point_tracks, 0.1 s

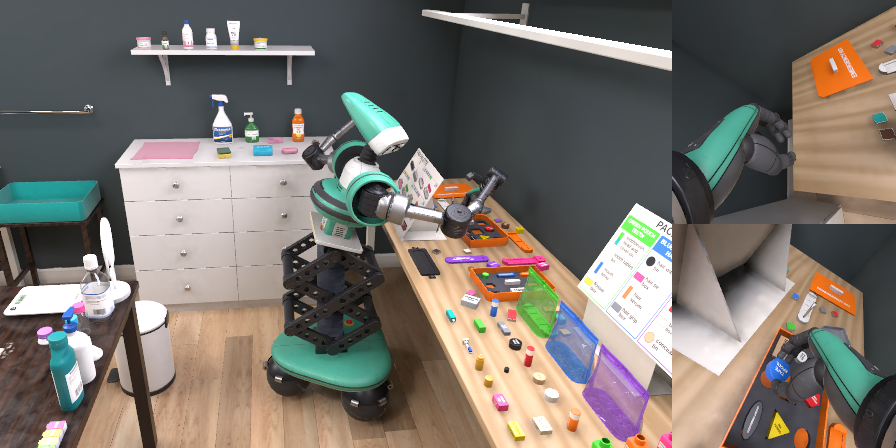R 542 -39 2177, -22 93 28, -19 -32 93, 33, tips 14 23 124, 23 71 125, 6 71 125, -10 42 56, -22 42 51. L 240 -373 2618, -1 91 42, -87 20 -46, 22, tips 15 -29 125, 24 -65 126, 7 -66 125, -10 -40 66, -21 -39 59. Base. Camera 953, 2 -91 -42
0: (475.2, 185.6, 2.143)
1: (469.5, 215.5, 2.153)
2: (464.1, 211.5, 2.202)
3: (0.014, 0.023, 0.124)
4: (0.023, 0.071, 0.125)
5: (0.006, 0.071, 0.125)
6: (-0.010, 0.042, 0.056)
7: (-0.022, 0.042, 0.051)
10: (384.7, 123.7, 2.568)
11: (380.0, 148.2, 2.609)
12: (387.0, 147.1, 2.628)
13: (0.015, -0.029, 0.125)
14: (0.024, -0.065, 0.126)
15: (0.007, -0.066, 0.125)
16: (-0.010, -0.040, 0.066)
17: (-0.021, -0.039, 0.059)
base: (0.000, 0.000, 0.000)

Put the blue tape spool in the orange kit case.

0: (474.9, 190.3, 2.151)
1: (468.4, 219.4, 2.167)
2: (464.5, 216.5, 2.202)
3: (0.015, 0.036, 0.121)
4: (0.022, 0.064, 0.124)
5: (0.006, 0.066, 0.124)
6: (-0.010, 0.043, 0.056)
7: (-0.021, 0.041, 0.052)
10: (384.7, 123.7, 2.568)
11: (380.0, 148.2, 2.609)
12: (387.0, 147.0, 2.628)
14: (0.024, -0.066, 0.126)
17: (-0.021, -0.039, 0.058)
